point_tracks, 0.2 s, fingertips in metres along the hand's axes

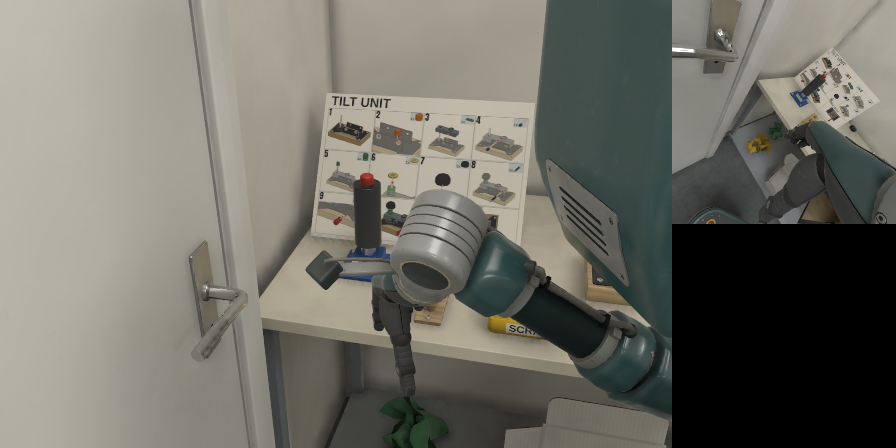R 67 144 771, 4 89 45, -16 -44 88, 96, tips 15 -12 123, 21 106 124, 4 106 125, -13 107 122, -28 104 102. Base. Camera 666, -4 -89 -46
0: (393.8, 258.4, 0.717)
1: (406.9, 382.6, 0.720)
2: (383.0, 320.5, 0.822)
3 thumb: (0.015, -0.012, 0.123)
4 index: (0.021, 0.106, 0.124)
5 middle: (0.004, 0.106, 0.125)
6 ring: (-0.013, 0.107, 0.122)
7 little: (-0.028, 0.104, 0.102)
base: (0.000, 0.000, 0.000)

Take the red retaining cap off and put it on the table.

0: (394.1, 258.3, 0.717)
1: (407.1, 382.6, 0.720)
2: (383.1, 320.4, 0.822)
base: (0.030, 0.032, 0.000)
